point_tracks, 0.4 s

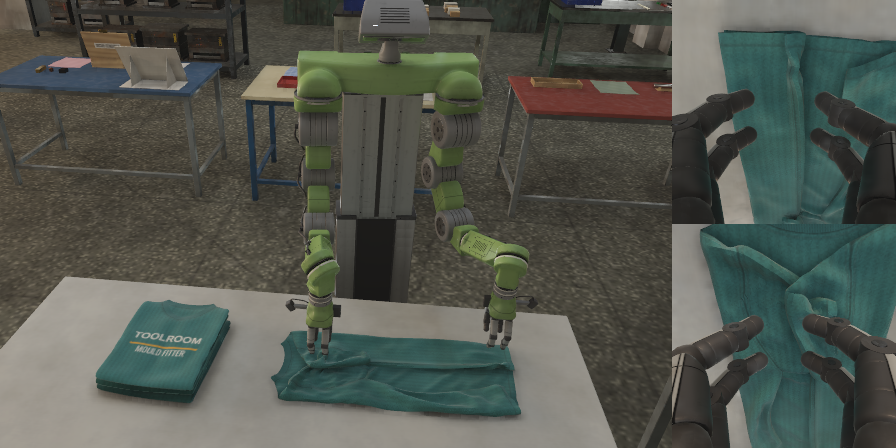R -42 322 1490, -2 86 51, 11 -51 85, 31, tips 18 -24 146, 18 23 145, -18 23 146, -18 -23 145. L 439 310 1536, -2 86 51, -11 51 -85, 50, tips 18 33 146, 18 -33 147, -18 -33 146, -18 33 146. Base. Camera 1160, 1 -86 -51
0: (319.4, 308.1, 1.428)
1: (318.0, 349.7, 1.468)
2: (320.6, 336.4, 1.512)
3: (0.018, -0.024, 0.146)
4: (0.018, 0.023, 0.145)
5: (-0.018, 0.023, 0.146)
6: (-0.018, -0.023, 0.145)
10: (501.4, 300.9, 1.474)
11: (495.6, 343.7, 1.506)
12: (492.2, 326.6, 1.565)
13: (0.018, 0.033, 0.146)
14: (0.018, -0.033, 0.147)
15: (-0.018, -0.033, 0.146)
16: (-0.018, 0.033, 0.146)
base: (0.000, 0.000, 0.000)

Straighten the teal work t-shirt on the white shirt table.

0: (323.9, 306.9, 1.463)
1: (322.3, 347.8, 1.502)
2: (324.9, 334.3, 1.547)
3: (0.018, -0.025, 0.147)
4: (0.018, 0.025, 0.147)
5: (-0.018, 0.025, 0.147)
6: (-0.018, -0.025, 0.147)
10: (501.5, 300.9, 1.474)
11: (495.7, 343.8, 1.506)
12: (492.2, 326.7, 1.565)
14: (0.018, -0.033, 0.146)
